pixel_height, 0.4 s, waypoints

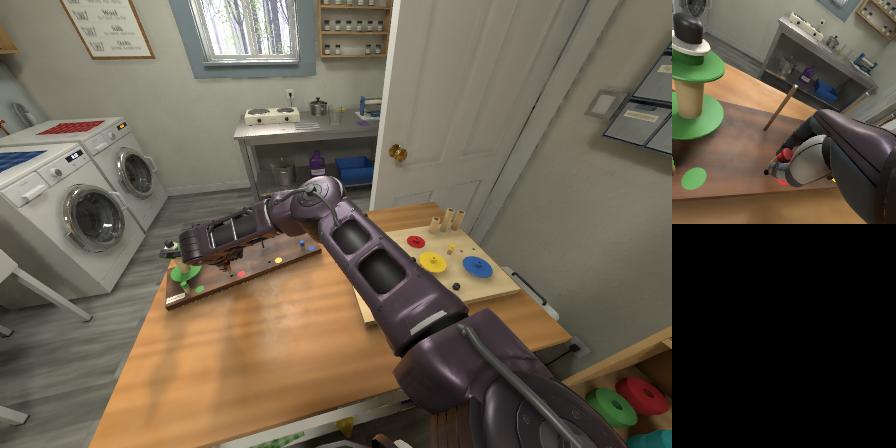R -302 479 404, -17 98 0, 3 0 100, 2, tips 13 29 105, 13 50 106, 6 38 52, -9 36 47, -18 35 43. Base. Head -32 39. Camera 551, 0 64 77, 100 0 0

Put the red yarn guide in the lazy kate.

R226265069500500500498t501512496i502487495m500500500r500500500l500500500 B500500500 E500500
